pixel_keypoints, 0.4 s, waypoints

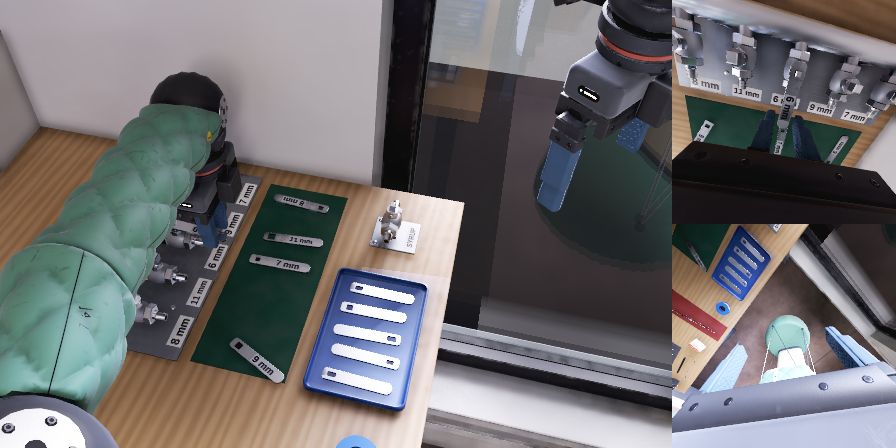R 234 -54 614, 0 67 74, 77 -48 43, 110. L -168 8 937, 1 67 74, 25 -72 65, 26. Camera 767, 0 -67 -74

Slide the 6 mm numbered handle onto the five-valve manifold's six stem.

R799242500710459500795366500 L365386472394445497365530451
